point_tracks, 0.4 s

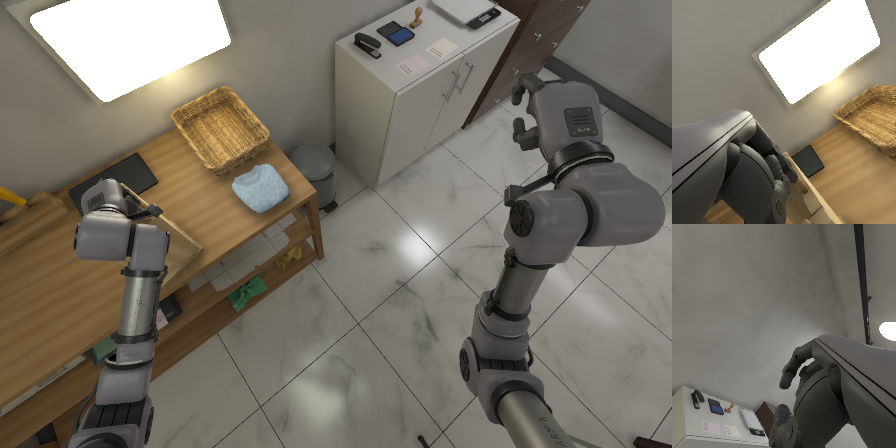R 293 -184 475, 4 -39 92, -9 -92 -39, 8, tips 15 30 108, 22 62 110, 5 43 74, -11 40 66, -27 38 59. L -475 -50 688, -17 10 98, 59 81 2, 0, tips 21 -44 81, 20 -46 124, 5 -43 75, -11 -40 66, -27 -38 60. Base. Head 0 66. Camera 1676, 0 -41 -91
0: (566.4, 113.5, 0.365)
1: (514.5, 118.8, 0.481)
2: (517.1, 100.3, 0.470)
3: (0.015, 0.030, 0.108)
4: (0.022, 0.062, 0.110)
5: (0.005, 0.043, 0.074)
6: (-0.011, 0.040, 0.066)
7: (-0.027, 0.038, 0.059)
10: (101.0, 191.3, 0.570)
11: (135.1, 205.2, 0.688)
12: (130.0, 198.3, 0.687)
13: (0.021, -0.044, 0.081)
14: (0.020, -0.046, 0.124)
15: (0.005, -0.043, 0.075)
16: (-0.011, -0.040, 0.066)
17: (-0.027, -0.038, 0.060)
base: (0.000, 0.000, 0.000)
head: (0.000, 1.150)

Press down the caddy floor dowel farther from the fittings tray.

0: (566.5, 113.9, 0.366)
1: (514.6, 119.0, 0.481)
2: (517.2, 100.8, 0.470)
7: (-0.027, 0.038, 0.058)
10: (107.3, 197.6, 0.585)
11: (139.6, 210.5, 0.702)
12: (134.6, 203.7, 0.702)
13: (0.022, -0.043, 0.080)
14: (0.020, -0.047, 0.124)
16: (-0.011, -0.040, 0.067)
17: (-0.027, -0.037, 0.060)
